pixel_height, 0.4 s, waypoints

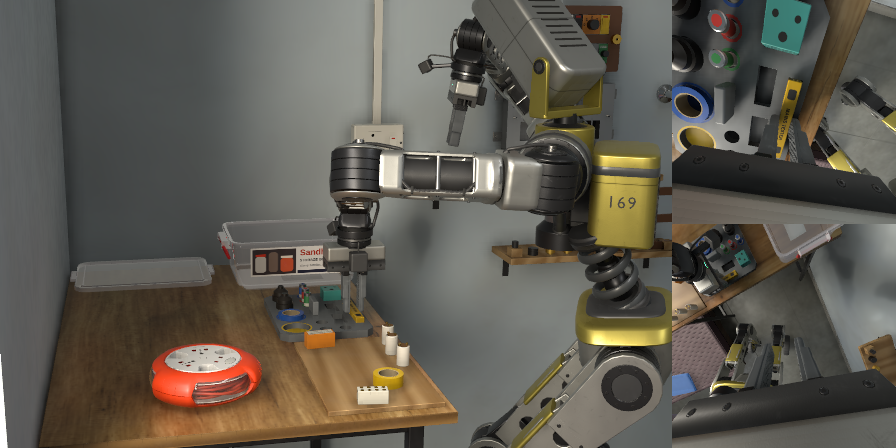R 241 272 1941, -17 99 0, 2 1 100, 30. L 38 565 1751, 0 100 0, 98 0 21, 15. Base. Camera 594, 0 23 97, 100 -1 0

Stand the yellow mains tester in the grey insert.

R452138323 L352305028500500500515 B500500500
